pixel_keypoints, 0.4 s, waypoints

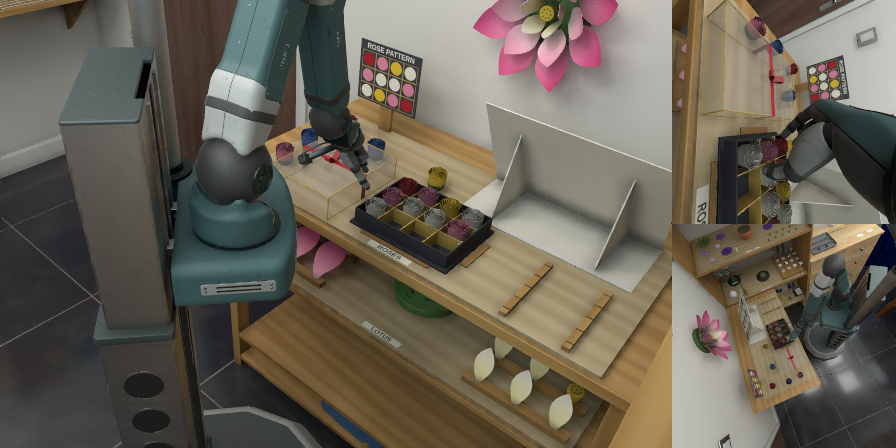R 62 -105 1365, 42 73 54, 1 -60 80, 32, tips 15 15 124, 15 79 125, 6 44 74. Base. Camera 859, 5 -80 -59

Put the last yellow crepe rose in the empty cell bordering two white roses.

R514355506533435505534413508t500497500i500503500m500500500
